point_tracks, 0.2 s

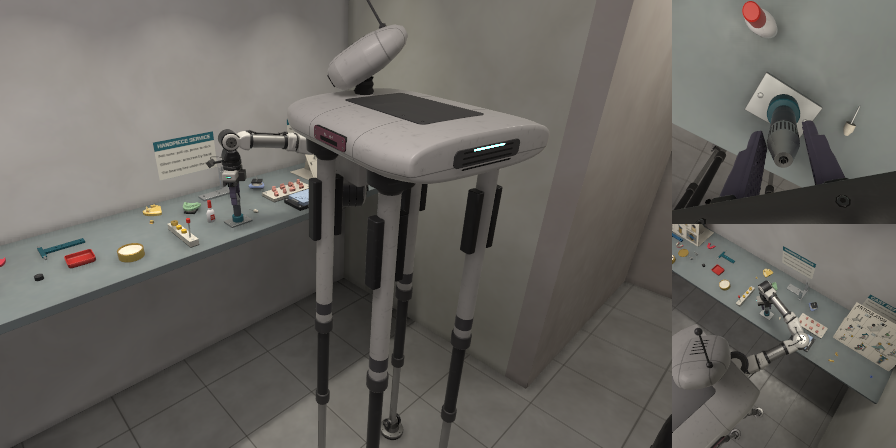R -370 -91 1623, 0 89 45, 4 -45 89, 36. Base. Camera 1595, 1 -89 -45
0: (231.3, 167.4, 1.569)
1: (233.0, 201.4, 1.598)
2: (236.6, 195.3, 1.647)
base: (0.000, 0.000, 0.000)

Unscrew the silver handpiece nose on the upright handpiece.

0: (231.6, 167.3, 1.570)
1: (231.2, 201.5, 1.596)
2: (238.4, 195.2, 1.650)
